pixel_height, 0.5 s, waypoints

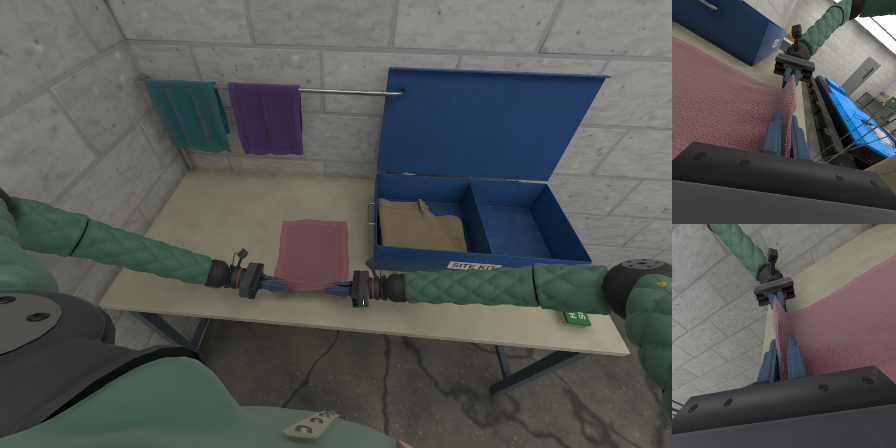R -19 794 421, -98 18 8, 13 29 95, 10. L -164 795 434, 98 17 -8, -3 -29 -96, 9. Base. Head 20 49. Camera 859, 0 76 65, 100 0 0

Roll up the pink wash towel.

R329284081461506512491 L280281081460495494492 B500500500
